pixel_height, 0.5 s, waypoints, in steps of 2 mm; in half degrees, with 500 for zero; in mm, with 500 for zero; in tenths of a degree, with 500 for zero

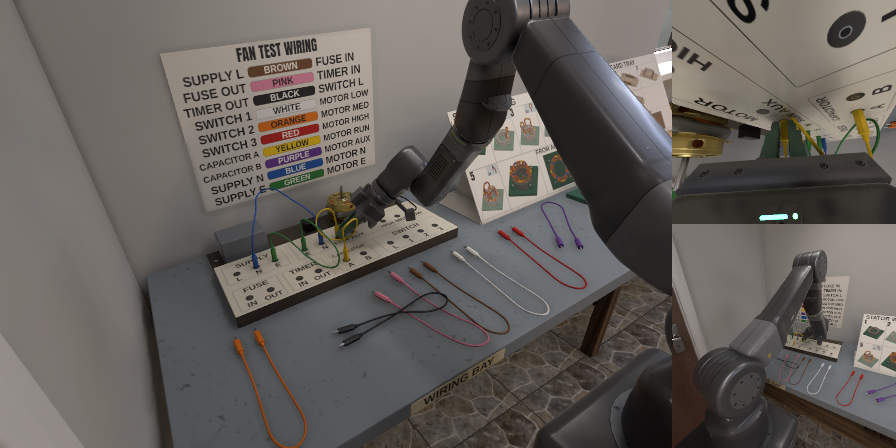R -25 466 784, -72 69 4, -3 2 -100, 11. Base. Camera 1335, -4 49 87, 100 9 0

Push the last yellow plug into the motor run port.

R342228437500500500513 B500500500
